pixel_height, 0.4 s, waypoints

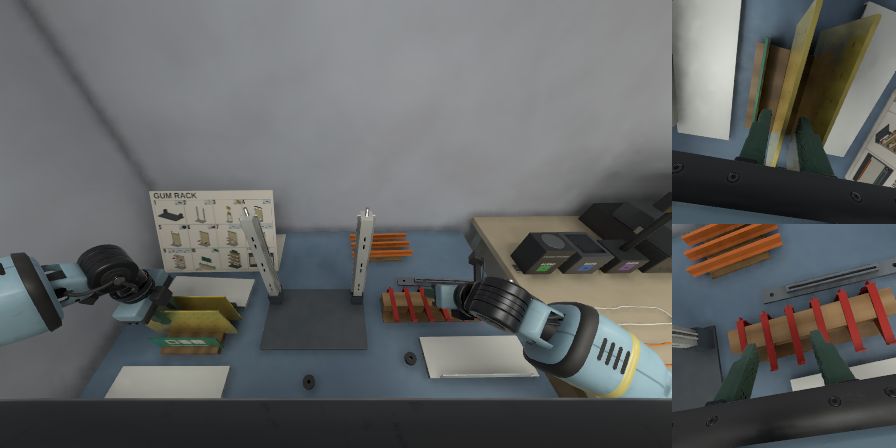R 272 531 300, -2 83 56, 100 4 -2, 56. L -426 557 258, 0 100 5, -1 -5 100, 28. Base. Head 0 43. Camera 709, 0 69 73, 100 0 0

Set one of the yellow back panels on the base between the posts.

R439292177500500500500 L168312152500500500472 B500500500
